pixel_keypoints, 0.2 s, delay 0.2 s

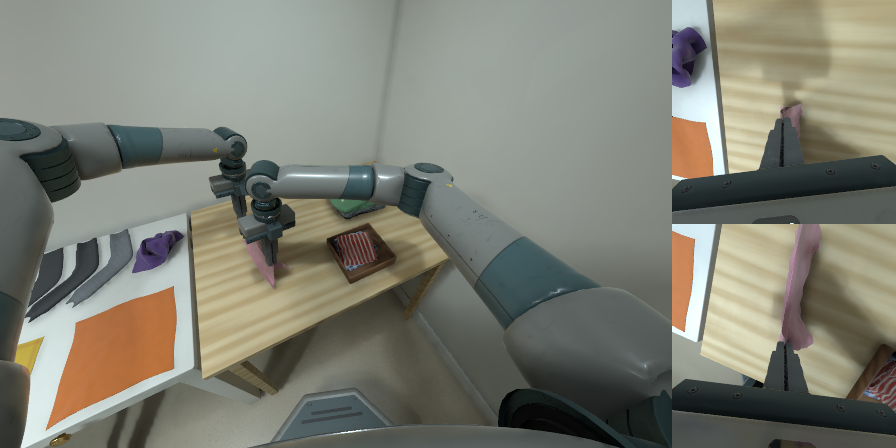R -186 104 644, -13 75 64, 77 -33 55, 2. L -316 -16 754, -14 75 65, 77 -33 54, 2. Base. Camera 660, 0 -68 -73

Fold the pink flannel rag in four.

R429498469424552460434545470 L398438473405484475396488465 B500500500
